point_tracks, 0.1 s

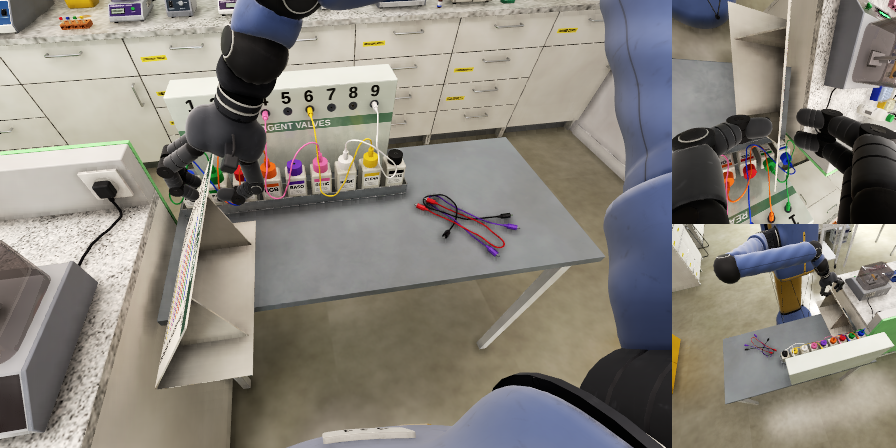R -222 -51 554, -48 61 63, -87 -20 -46, 26, tips 0 -25 159, 15 23 160, -15 23 160. Base. Camera 1506, 0 -64 -77
0: (224.4, 140.3, 0.478)
1: (220.3, 196.9, 0.565)
2: (192.2, 190.6, 0.543)
3: (0.000, -0.025, 0.159)
4: (0.015, 0.023, 0.160)
5: (-0.015, 0.023, 0.160)
base: (0.000, 0.000, 0.000)

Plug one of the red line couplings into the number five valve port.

0: (222.0, 152.5, 0.492)
1: (217.7, 206.3, 0.578)
2: (190.3, 200.2, 0.556)
3: (0.000, -0.026, 0.159)
